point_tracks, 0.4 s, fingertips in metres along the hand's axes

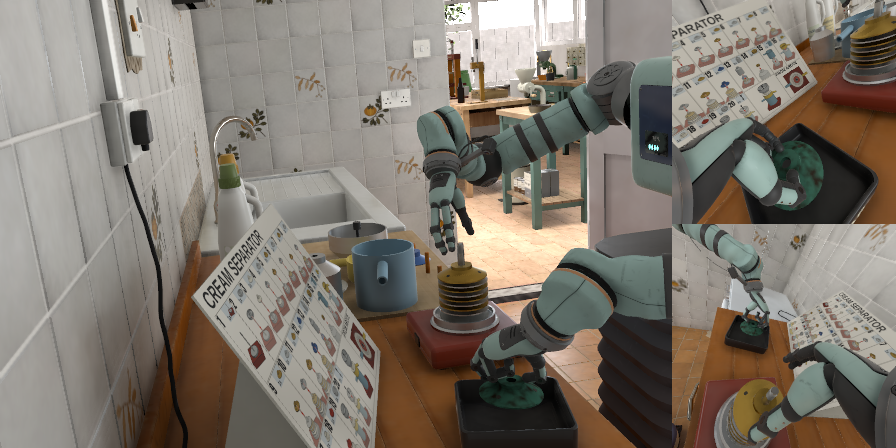R 205 23 1139, 34 94 9, -53 27 -81, 81, tips 13 -10 103, 20 89 104, 5 89 105. L 231 210 906, 23 80 55, 94 -5 -33, 18, tips 14 -18 91, 14 -59 92, 5 -38 53. Base. Camera 502, -10 -97 -23
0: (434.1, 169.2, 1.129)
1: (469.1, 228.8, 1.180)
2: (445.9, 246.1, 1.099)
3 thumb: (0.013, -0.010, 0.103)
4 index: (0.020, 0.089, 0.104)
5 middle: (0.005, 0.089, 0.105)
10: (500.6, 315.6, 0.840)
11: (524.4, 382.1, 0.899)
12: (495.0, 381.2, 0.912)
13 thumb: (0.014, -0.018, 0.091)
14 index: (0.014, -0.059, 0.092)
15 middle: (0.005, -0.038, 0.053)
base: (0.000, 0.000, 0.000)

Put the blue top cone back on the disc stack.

0: (430.7, 155.1, 1.154)
1: (462.0, 215.9, 1.197)
2: (442.7, 228.5, 1.134)
3 thumb: (0.013, 0.004, 0.104)
4 index: (0.020, 0.073, 0.106)
5 middle: (0.005, 0.074, 0.105)
10: (500.6, 315.7, 0.840)
11: (518.4, 382.0, 0.902)
12: (500.9, 381.5, 0.909)
13 thumb: (0.016, -0.029, 0.087)
14 index: (0.016, -0.049, 0.087)
15 middle: (0.005, -0.038, 0.052)
